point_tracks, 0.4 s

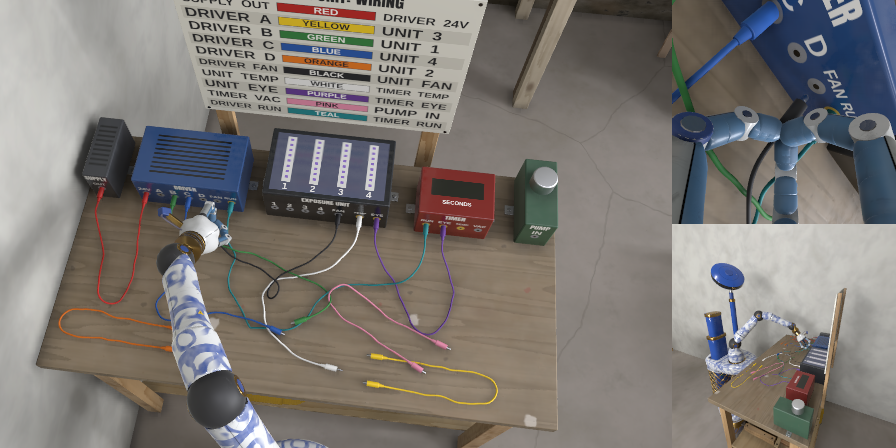R -285 -9 1573, 13 -34 93, 92 -32 -24, 1, tips 0 -10 133, 5 2 130, -7 6 133. Base. Camera 1478, 0 -42 -91
0: (195.9, 237.3, 1.461)
1: (208.5, 220.4, 1.575)
2: (216.4, 217.5, 1.570)
3: (0.000, -0.010, 0.133)
4: (0.005, 0.002, 0.130)
5: (-0.007, 0.006, 0.133)
base: (0.000, 0.000, 0.000)

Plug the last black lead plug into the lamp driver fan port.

0: (195.8, 234.2, 1.460)
1: (208.7, 217.6, 1.575)
2: (216.2, 214.9, 1.570)
3: (0.000, -0.004, 0.129)
4: (0.000, 0.000, 0.126)
5: (0.001, -0.001, 0.126)
